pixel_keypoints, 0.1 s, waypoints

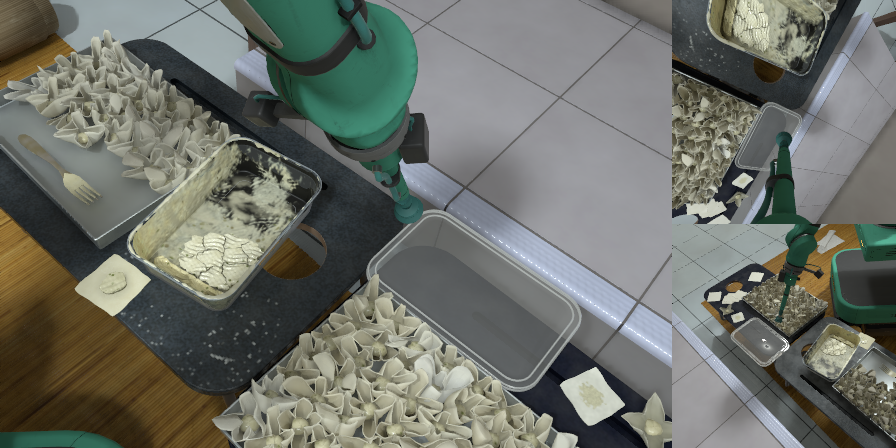R 81 -16 731, 25 31 92, 4 -95 31, 40. Camera 985, 6 -60 -80

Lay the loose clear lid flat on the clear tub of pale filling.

R606431533609544519607472528
